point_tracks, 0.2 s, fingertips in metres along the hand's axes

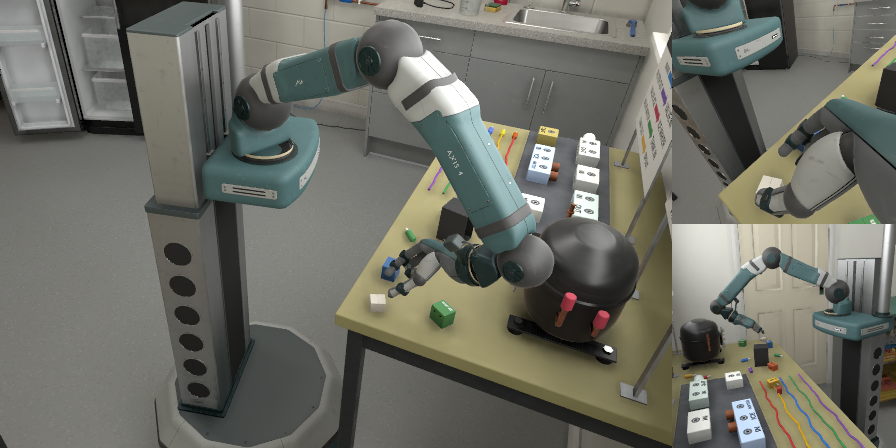R 99 97 886, -77 54 33, 1 -51 86, 27, tips 15 18 124, 15 76 126, 6 44 74. Base. Camera 643, 5 -82 -57
0: (451.3, 242.4, 0.846)
1: (393.7, 287.6, 0.865)
2: (391.3, 271.2, 0.906)
3 thumb: (0.015, 0.018, 0.124)
4 index: (0.015, 0.076, 0.126)
5 middle: (0.006, 0.044, 0.074)
base: (0.000, 0.000, 0.000)

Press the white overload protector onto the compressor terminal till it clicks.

0: (449.8, 249.6, 0.851)
1: (391.4, 292.7, 0.873)
2: (388.9, 274.7, 0.912)
